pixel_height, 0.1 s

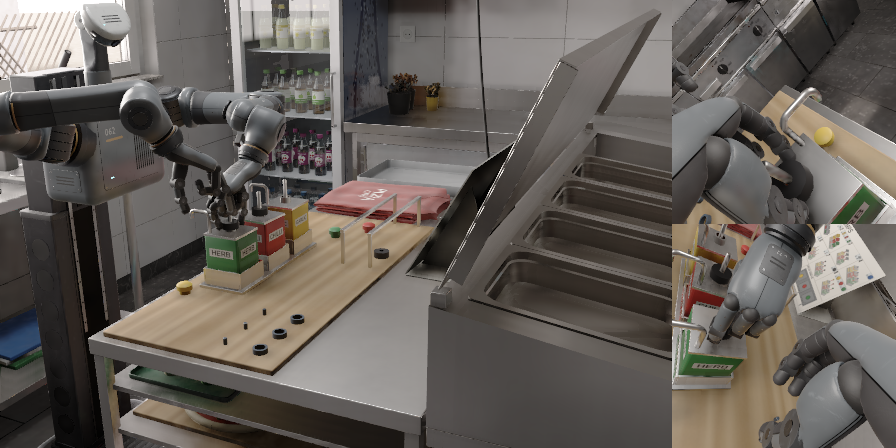R -278 415 1427, -3 100 -1, 88 3 48, 36, tips 17 21 124, 26 73 125, 6 73 125, -13 40 66. L -238 492 1556, 0 100 1, 68 -1 73, 21, tips 15 -19 124, 26 -70 125, 6 -44 63, -13 -42 57. Base. Camera 649, -1 31 95, 100 2 0

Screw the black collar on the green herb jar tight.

R198203233500500500501t500501500i500500500m500500500r500500500 L229221156500464500502t500501500i500497500m500500500r500501500 B500500500
